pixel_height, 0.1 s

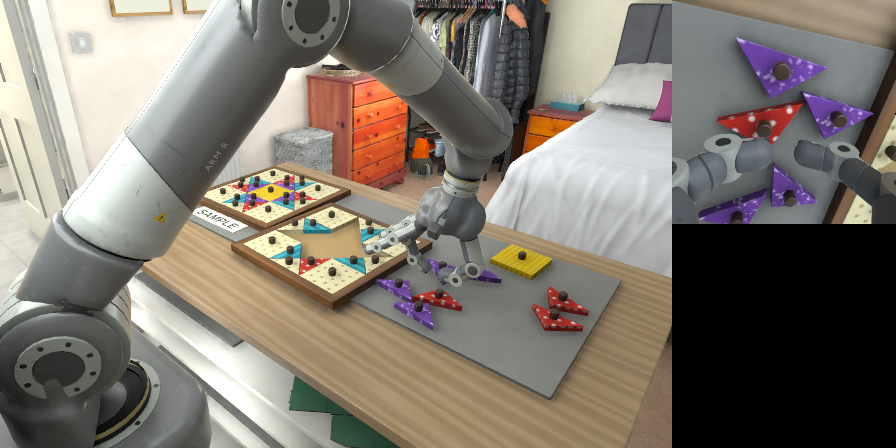R 177 466 737, -14 99 9, -82 -16 55, 15, tips 0 -21 158, 30 123 158, 0 18 161, -30 125 157. Base. Camera 533, 0 44 90, 100 1 0

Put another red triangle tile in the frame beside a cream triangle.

R439278059499504499500t500500500i500502499m500500500r500500500 B500500500
